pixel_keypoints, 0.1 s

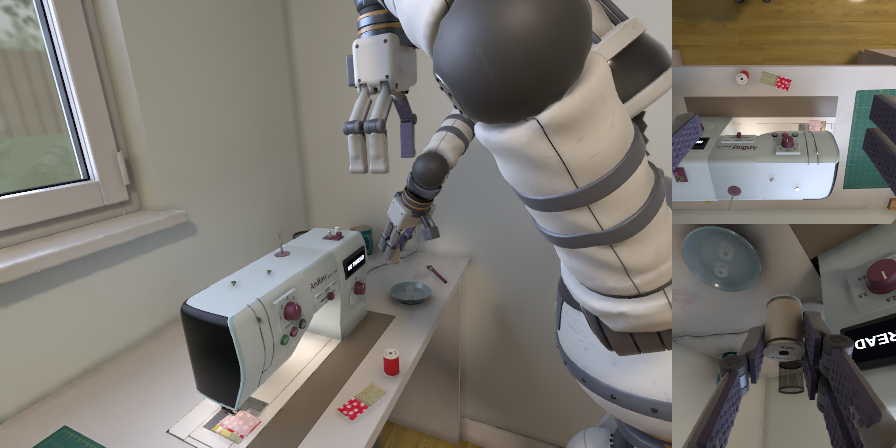R 135 53 884, -19 67 71, -88 20 -43, 28. L 71 -77 488, 9 96 28, -49 28 -82, 120. Camera 489, -9 -96 -28

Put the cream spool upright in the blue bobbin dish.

R573507541569552536553557547 L549261500
